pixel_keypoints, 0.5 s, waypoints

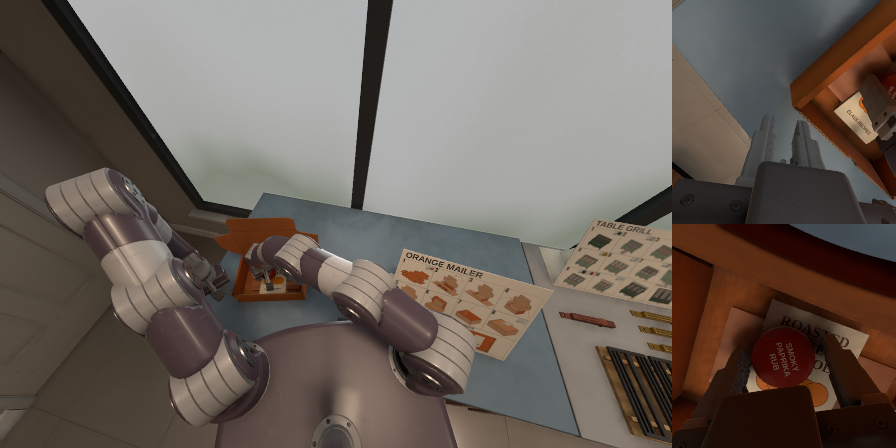R -273 194 907, -12 43 90, 83 -45 33, 75. L -381 233 758, 4 61 79, 80 -50 34, 20. Base. Camera 879, 0 -60 -80

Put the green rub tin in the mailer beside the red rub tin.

R426546425420566440445552432 L370579500393596500382606500 B500500500
